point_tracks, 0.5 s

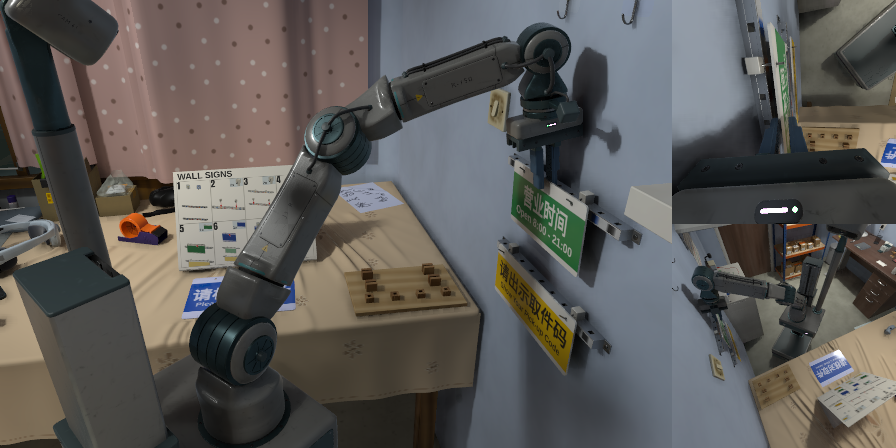R 368 -78 852, 21 87 45, -97 25 -2, 13. Base. Camera 763, -3 -90 -43
0: (542.5, 112.3, 0.799)
1: (553.1, 176.3, 0.853)
2: (535.2, 180.9, 0.852)
base: (0.000, 0.000, 0.000)

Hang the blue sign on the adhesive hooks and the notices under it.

0: (537.8, 113.7, 0.799)
1: (558.7, 173.0, 0.851)
2: (540.8, 180.2, 0.853)
